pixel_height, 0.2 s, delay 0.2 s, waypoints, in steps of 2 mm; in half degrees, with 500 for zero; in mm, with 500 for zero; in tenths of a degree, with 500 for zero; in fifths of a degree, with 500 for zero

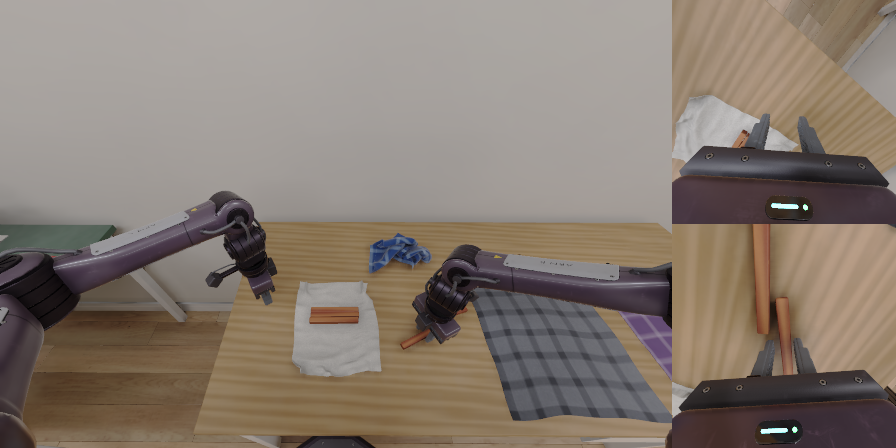R 242 691 273, 0 100 0, 42 -1 -91, 27. L -191 610 343, 0 100 0, -51 0 86, 40. Base. Head 0 45. Camera 1533, 0 71 70, 100 0 0

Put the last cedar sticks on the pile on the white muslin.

R424330421501499500490 L264292462500499500500 B500500500 E500500
